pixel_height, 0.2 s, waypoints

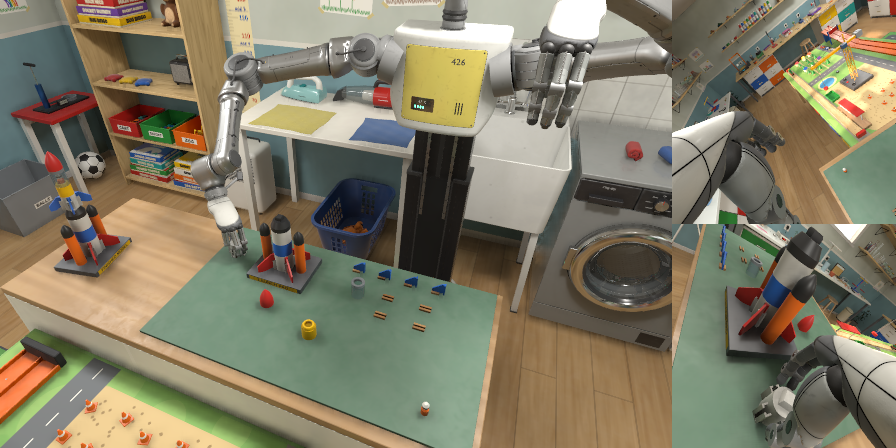R -306 787 973, 0 100 0, 48 0 -87, 50, tips 13 18 134, 26 83 135, 7 84 135, -11 43 71. L 309 235 625, 0 100 0, 39 0 92, 104, tips 9 10 133, 25 -112 135, 7 -113 135, -11 -113 131. Base. Camera 830, -1 59 81, 100 1 0

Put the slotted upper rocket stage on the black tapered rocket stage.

R236245037500500501485t501506500i500490500m500493500r500500501 L541101596500500500500 B500500500
